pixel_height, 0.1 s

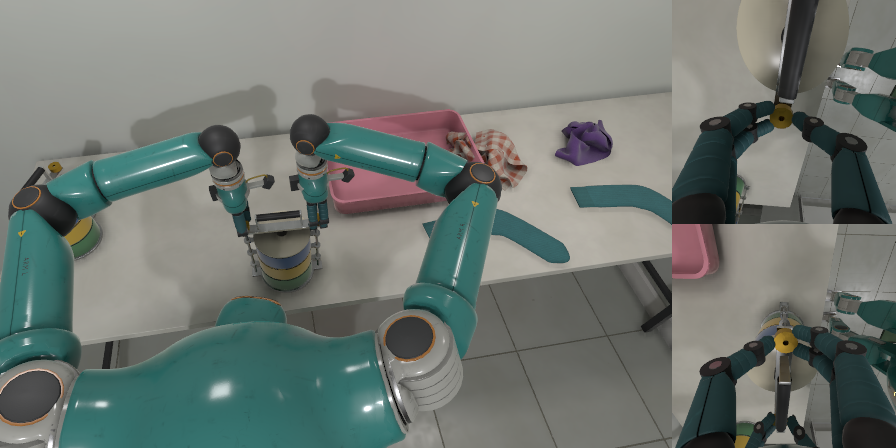R -42 778 593, 1 100 -1, 23 -1 -97, 17, tips 0 -18 144, 12 17 146, -12 17 146. L -198 776 568, 1 100 1, 24 1 -97, 18, tips 0 17 144, 12 -18 146, -12 -18 146. Base. Camera 987, 0 81 59, 100 0 0

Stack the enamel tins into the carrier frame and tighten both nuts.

R315215209500555500485t500501500i500499500m500499500 L242224211500555500497t500499500i500501500m500501500 B500500500
